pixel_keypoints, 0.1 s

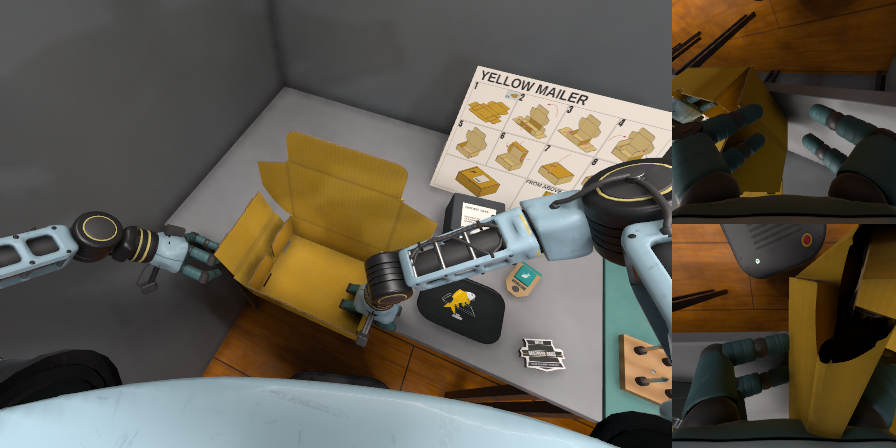R 77 198 666, -2 51 86, -91 -36 20, 3, tips 19 -1 106, 19 19 107, -19 19 107, -19 0 105. L -250 76 650, 65 25 71, -63 -35 70, 43, tips 18 32 119, 19 -28 118, -19 -28 120, -19 28 119. Base. Head 6 59. Camera 1467, 0 -52 -86

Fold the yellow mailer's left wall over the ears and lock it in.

R537609520538637515531633514t500506494i500484488m500483488r500510489 L342513477387537488402559472t500505501i500491502m500485497r500508499 B500500500 E501500
